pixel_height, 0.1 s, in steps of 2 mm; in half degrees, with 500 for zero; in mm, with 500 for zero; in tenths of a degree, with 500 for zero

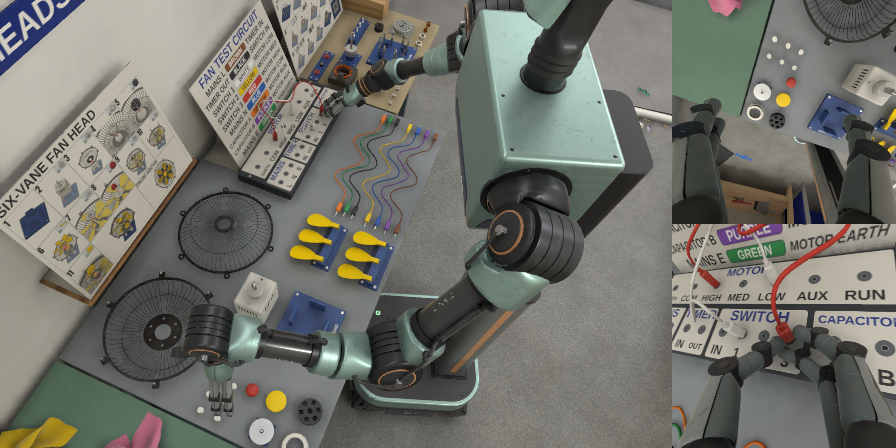R 21 1215 1150, -74 67 -4, 16 23 96, 0, tips 0 -8 143, 12 17 147, -12 0 143. L -162 991 250, 0 100 0, 5 0 100, 126, tips 0 75 145, 12 -74 147, -12 -74 147. Base. Camera 2070, 4 86 51, 100 -5 0

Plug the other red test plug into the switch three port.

R324108433499500492505t500497499i500502499m500503499 L229370540 B500500500
